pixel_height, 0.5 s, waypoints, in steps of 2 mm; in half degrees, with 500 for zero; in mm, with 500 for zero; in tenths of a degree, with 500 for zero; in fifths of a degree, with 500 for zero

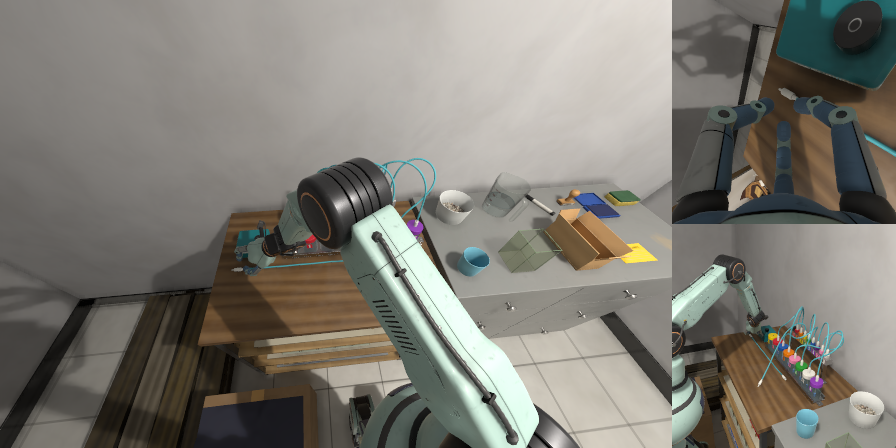R -303 683 408, -71 70 11, 69 72 -11, 27, tips 0 -22 147, 19 11 147, -19 10 147. Base. Head -6 50. Camera 1552, 0 77 64, 100 0 0

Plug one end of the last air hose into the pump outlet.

R243262427500501502498t500501500i499499500m501500500 B500500500
